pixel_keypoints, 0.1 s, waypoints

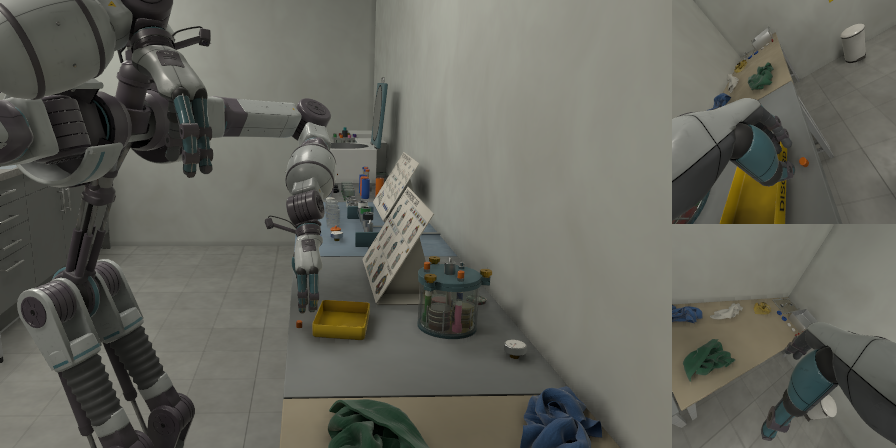R -232 -104 904, -2 97 24, 51 22 -83, 119, tips 21 -14 152, 30 130 154, 6 130 155. L -77 198 1491, 0 98 22, -21 -21 95, 25, tips 22 -35 154, 34 -80 155, 9 -81 155. Base. Camera 1417, 1 -97 -24

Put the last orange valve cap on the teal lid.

R346280500337392500364408500t500500500i500500500m500500500 L462560504462623501462631506t500500500i500500500m500500500 B500499500
